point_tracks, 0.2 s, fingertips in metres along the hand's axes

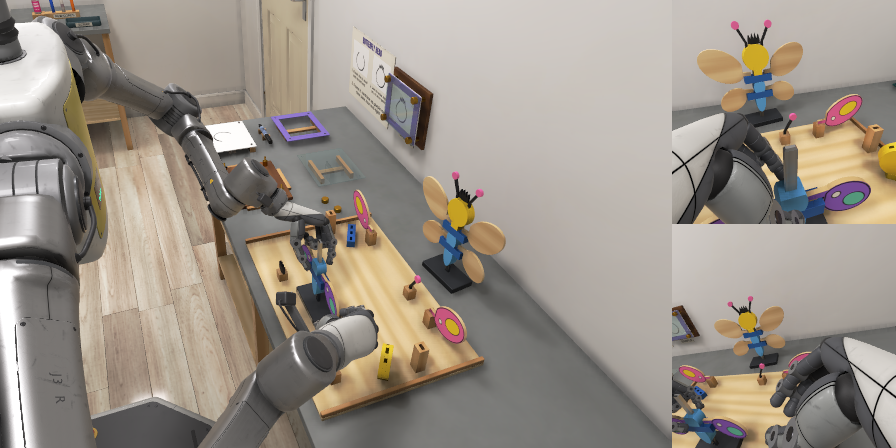R 0 162 880, -26 6 96, 95 -15 27, 18, tips 16 33 135, 26 68 136, 6 67 135, -11 43 71. L -40 81 1150, 19 97 13, -91 23 -34, 20, tips 14 -26 134, 16 -76 135, 7 -47 80, -11 -43 71. Base. Camera 901, 4 -80 -60
0: (356.6, 329.2, 0.765)
1: (324.5, 321.9, 0.875)
2: (346.0, 317.4, 0.885)
3 thumb: (0.016, 0.033, 0.135)
4 index: (0.026, 0.068, 0.136)
5 middle: (0.006, 0.067, 0.135)
6 ring: (-0.011, 0.043, 0.071)
10: (305.9, 206.6, 1.134)
11: (308.5, 262.3, 1.143)
12: (325.2, 257.7, 1.156)
13 thumb: (0.014, -0.026, 0.134)
14 index: (0.016, -0.076, 0.135)
15 middle: (0.007, -0.047, 0.080)
16 ring: (-0.011, -0.043, 0.071)
base: (0.000, 0.000, 0.000)

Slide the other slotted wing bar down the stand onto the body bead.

0: (356.7, 329.1, 0.765)
1: (324.4, 321.9, 0.875)
2: (346.1, 317.4, 0.885)
3 thumb: (0.016, 0.034, 0.135)
4 index: (0.026, 0.068, 0.135)
5 middle: (0.006, 0.068, 0.135)
6 ring: (-0.011, 0.044, 0.071)
10: (305.2, 198.5, 1.130)
11: (307.8, 254.4, 1.139)
12: (324.5, 250.0, 1.152)
13 thumb: (0.015, -0.026, 0.134)
16 ring: (-0.011, -0.043, 0.070)
